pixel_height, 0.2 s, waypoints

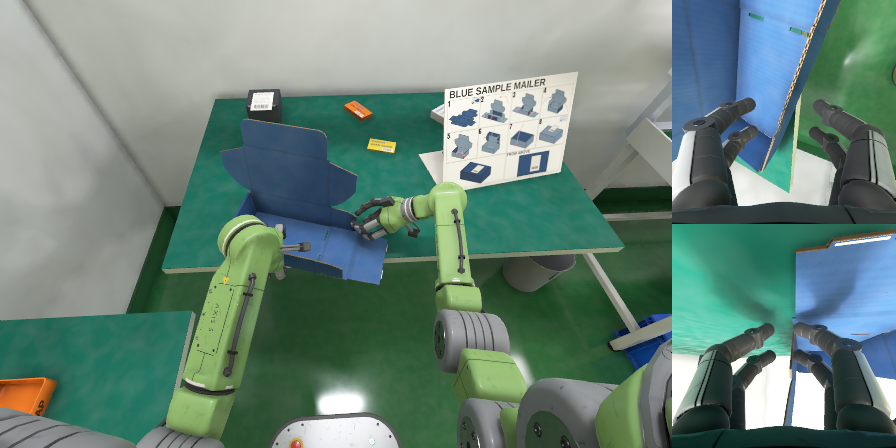R 70 687 523, -69 67 28, -36 2 -93, 20, tips 18 -18 146, 18 18 147, -18 18 147, -18 -18 147. L -145 636 392, -3 88 48, 4 48 -88, 64, tips 18 40 147, 18 -40 146, -18 -40 147, -18 40 147. Base. Camera 724, 0 80 60, 100 0 0

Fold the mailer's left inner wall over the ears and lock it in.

R359221038502505502509t500493501i500507500m500506500r500493500 L273251088500504500493t500495500i500504500m500504500r500496500 B500500500
